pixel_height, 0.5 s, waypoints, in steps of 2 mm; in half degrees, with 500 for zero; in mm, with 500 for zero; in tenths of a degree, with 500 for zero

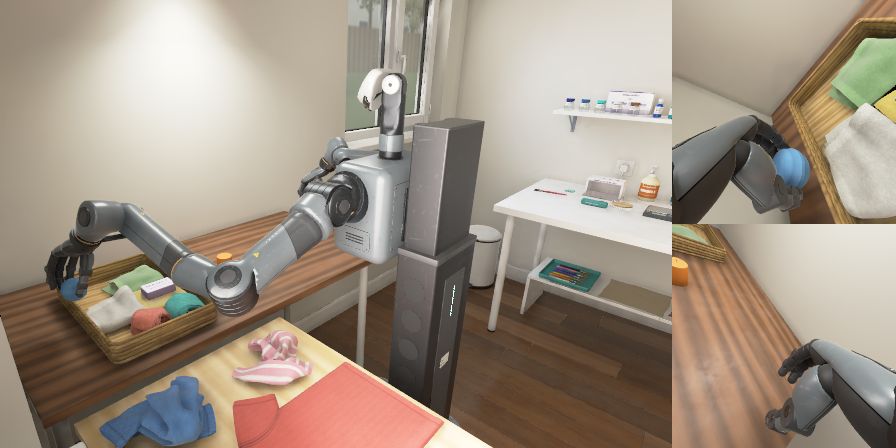R -79 492 1530, 6 100 -2, -96 7 28, 50, tips 17 14 124, 27 80 125, 6 80 125, -16 80 121. L -624 512 886, -18 95 -25, 83 1 -56, 48, tips 17 -13 123, 26 -79 125, 6 -76 124, -15 -71 121. Base. Camera 1378, 1 36 93, 100 -2 0

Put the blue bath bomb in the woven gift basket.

R312199443500500500501t500500500i500500500m500500500r500499500 L082269426500500500485t501493499i499506499m500500499r500499500 B500500500
